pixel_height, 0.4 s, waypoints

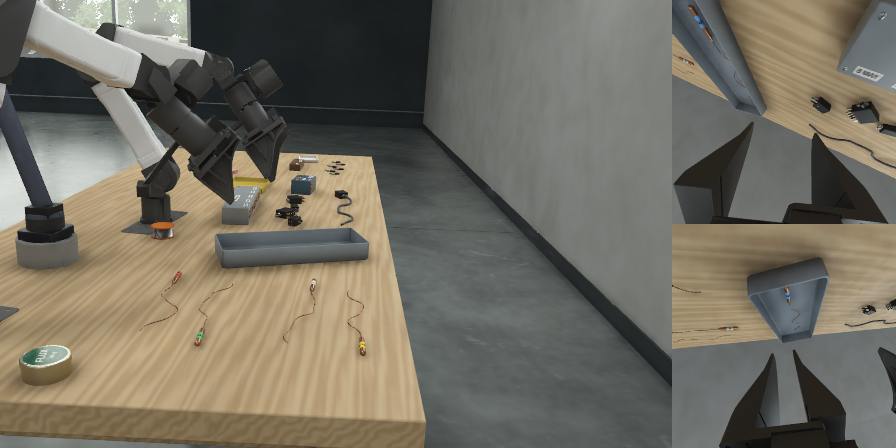R -184 252 1078, 71 67 21, -28 0 96, 24. L -136 256 1312, 59 76 -26, 5 29 96, 75. Camera 377, 1 26 96, 100 -4 0

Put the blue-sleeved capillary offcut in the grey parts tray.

R225197123500500500500
